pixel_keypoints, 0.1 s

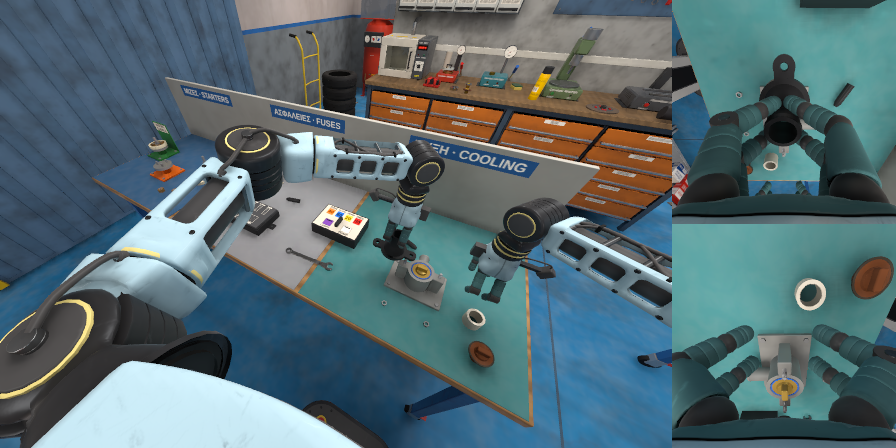R 346 145 550, 0 69 72, -49 63 -60, 53, tips 19 -35 118, 19 34 119, -19 34 118, -19 -34 120. L 160 36 588, -1 69 72, 49 -63 60, 1, tips 20 7 130, 19 -10 130, -19 -14 130, -19 13 130. Base. Head 29 46. Camera 1492, 0 -69 -72

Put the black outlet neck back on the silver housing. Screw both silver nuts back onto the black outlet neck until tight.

R665543501641571496637602504t500502498i500500499m500501500r500500498 L593480466579528467577533475t499487493i500522488m500522489r500480489 B500500500
